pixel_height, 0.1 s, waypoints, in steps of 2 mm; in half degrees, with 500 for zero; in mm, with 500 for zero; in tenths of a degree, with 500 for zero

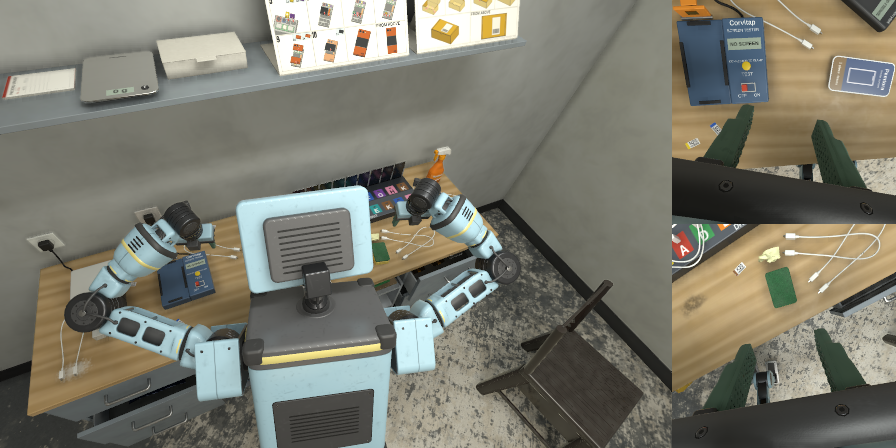R 293 890 720, -5 96 26, 99 1 13, 56. L -378 933 623, -4 97 25, 99 0 14, 56. Base. Camera 2036, 5 78 62, 100 -6 0

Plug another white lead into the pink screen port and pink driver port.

R403221573 L202244551 B496515494
